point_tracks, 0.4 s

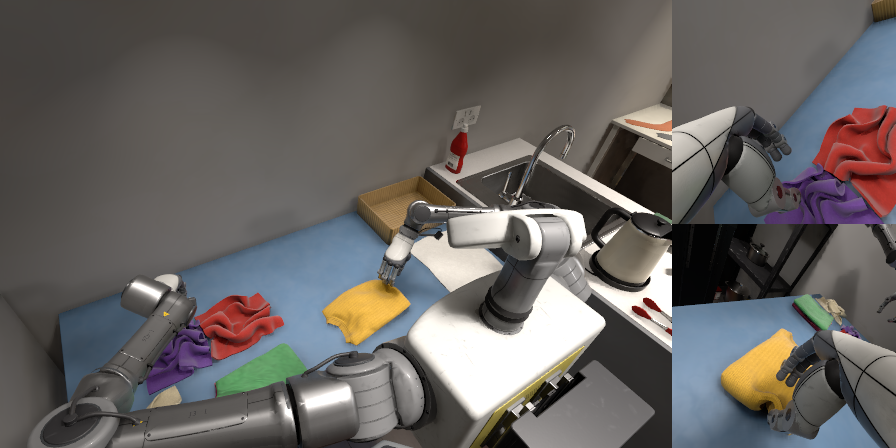R 195 177 1328, -8 77 63, -62 45 -64, 39, tips 14 23 134, 25 78 135, 7 79 135, -11 79 131. L -414 220 1052, -7 71 70, 17 70 -70, 44, tips 14 -21 134, 25 -81 136, 7 -82 135, -11 -82 131. Base. Camera 1081, 5 -75 -66
0: (400.1, 249.7, 1.253)
1: (398.1, 271.4, 1.347)
2: (388.8, 280.9, 1.309)
3: (0.014, 0.023, 0.134)
4: (0.025, 0.078, 0.135)
5: (0.007, 0.079, 0.135)
6: (-0.011, 0.079, 0.131)
10: (167.7, 278.3, 0.968)
11: (176.6, 316.8, 1.029)
12: (179.1, 296.2, 1.074)
13: (0.014, -0.021, 0.134)
14: (0.025, -0.081, 0.136)
15: (0.007, -0.082, 0.135)
16: (-0.011, -0.082, 0.131)
base: (0.000, 0.000, 0.000)

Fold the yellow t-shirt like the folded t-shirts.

0: (401.2, 245.7, 1.233)
1: (401.1, 266.8, 1.329)
2: (390.2, 276.2, 1.297)
3: (0.014, 0.024, 0.134)
5: (0.007, 0.078, 0.135)
10: (196.1, 275.2, 0.979)
11: (200.0, 315.5, 1.033)
12: (207.1, 297.4, 1.079)
13: (0.014, -0.025, 0.133)
14: (0.025, -0.078, 0.135)
15: (0.007, -0.081, 0.135)
16: (-0.011, -0.081, 0.131)
